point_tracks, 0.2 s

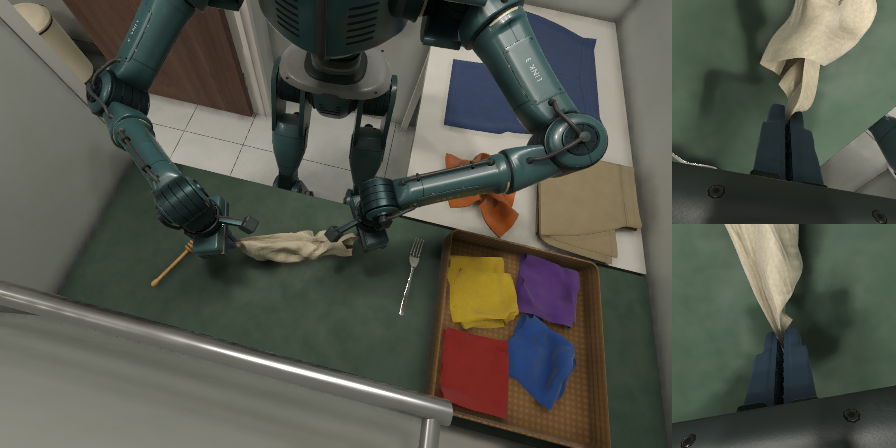R -232 39 671, 3 36 93, 9 93 -36, 3. L 61 31 722, -6 35 93, -25 -91 33, 2. Base. Camera 1530, 5 -36 -93
0: (205.7, 220.9, 0.559)
1: (228.9, 236.1, 0.675)
2: (228.5, 246.2, 0.666)
10: (369.5, 217.3, 0.610)
11: (359.8, 231.9, 0.725)
12: (362.4, 240.4, 0.718)
base: (0.000, 0.000, 0.000)

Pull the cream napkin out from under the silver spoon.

0: (201.0, 218.0, 0.542)
1: (229.1, 233.3, 0.658)
2: (228.7, 244.1, 0.650)
10: (369.0, 218.3, 0.614)
11: (360.0, 232.9, 0.730)
12: (362.4, 240.7, 0.723)
